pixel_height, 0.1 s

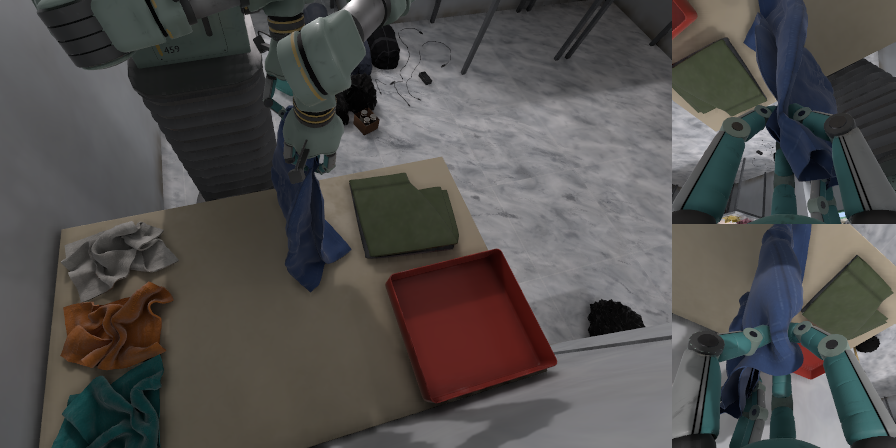R -50 502 486, 8 96 -26, 96 -1 26, 7, tips 0 -20 143, 11 -2 146, -3 -2 146. L -18 502 371, -3 99 13, -96 0 -27, 2, tips 0 10 147, 6 -6 148, -8 -4 148. Base. Camera 897, 4 90 44, 100 -5 0

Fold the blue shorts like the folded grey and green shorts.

R302115393500500501520t500518491i464488471m532485470 L317162394500500501536t500471481i466522467m534519470 B500503501
